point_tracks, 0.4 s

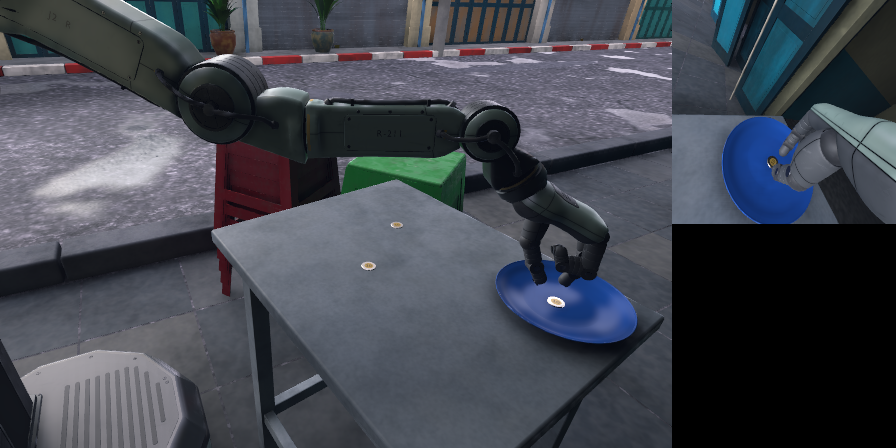R 331 78 628, 6 88 47, 97 5 -23, 6, tips 19 39 148, 21 75 150, 8 52 89, -13 49 79. Camera 1124, 3 -87 -50
0: (568.1, 203.3, 0.571)
1: (543.0, 273.6, 0.631)
2: (561.4, 274.9, 0.625)
3: (0.019, 0.039, 0.148)
4: (0.021, 0.075, 0.150)
5: (0.008, 0.052, 0.089)
6: (-0.013, 0.049, 0.079)

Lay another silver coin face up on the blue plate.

0: (538.0, 192.8, 0.577)
1: (516.2, 263.4, 0.636)
2: (529.8, 263.9, 0.634)
3: (0.020, 0.046, 0.146)
4: (0.022, 0.066, 0.148)
5: (0.008, 0.052, 0.088)
6: (-0.013, 0.049, 0.078)
